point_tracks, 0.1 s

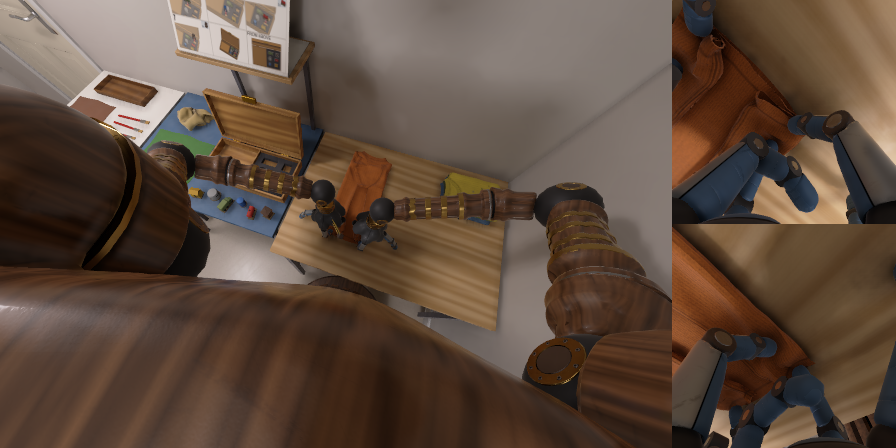R 116 53 959, -10 33 94, -34 88 -35, 34, tips 0 -25 176, 140 0 161, 0 28 178, 26 0 113. L -19 10 974, 8 39 92, -33 88 -35, 25, tips 0 20 179, -26 0 114, 0 -25 178, -140 0 160. Base. Head 18 69. Camera 932, 0 -36 -93
0: (368.9, 226.5, 0.846)
1: (363.9, 229.7, 0.968)
2: (360.1, 241.1, 0.949)
3: (0.000, -0.025, 0.176)
4: (0.140, 0.000, 0.161)
5: (0.000, 0.028, 0.178)
6: (0.026, 0.000, 0.113)
10: (327.5, 213.5, 0.864)
11: (328.8, 230.0, 0.966)
12: (332.4, 220.9, 0.981)
13: (0.000, 0.020, 0.179)
14: (-0.026, 0.000, 0.114)
15: (0.000, -0.025, 0.178)
16: (-0.140, 0.000, 0.160)
base: (0.000, 0.000, 0.000)
head: (0.319, 1.197)

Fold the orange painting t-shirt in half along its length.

0: (368.8, 226.6, 0.848)
1: (363.9, 229.6, 0.971)
2: (360.1, 241.3, 0.951)
3: (0.000, -0.026, 0.176)
5: (0.000, 0.030, 0.179)
6: (0.026, 0.000, 0.114)
10: (327.5, 213.6, 0.867)
11: (329.2, 228.9, 0.971)
12: (331.9, 222.1, 0.982)
13: (0.000, 0.012, 0.179)
15: (0.000, -0.020, 0.178)
